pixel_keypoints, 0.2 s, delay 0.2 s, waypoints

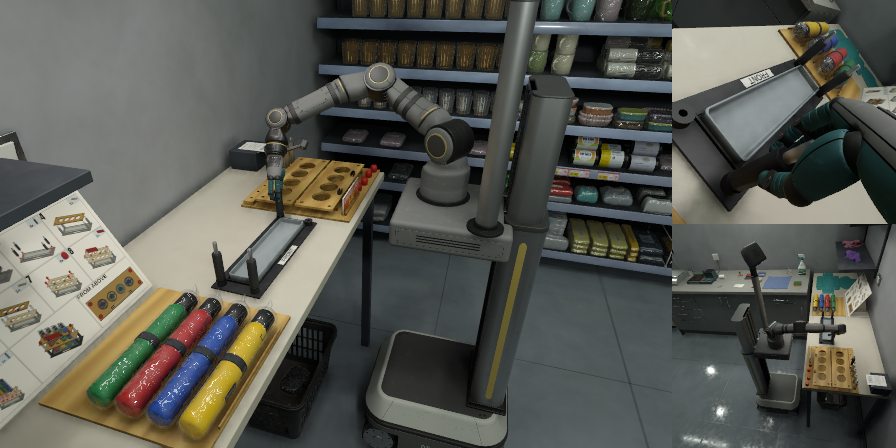R -167 -82 1302, 2 88 48, -15 47 -87, 14, tips 13 26 104, 18 54 105, 3 52 105. Base. Camera 1524, -2 -86 -51

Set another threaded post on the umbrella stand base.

R439399501444457494439459508t501512496i499491497m500498499 B500499500
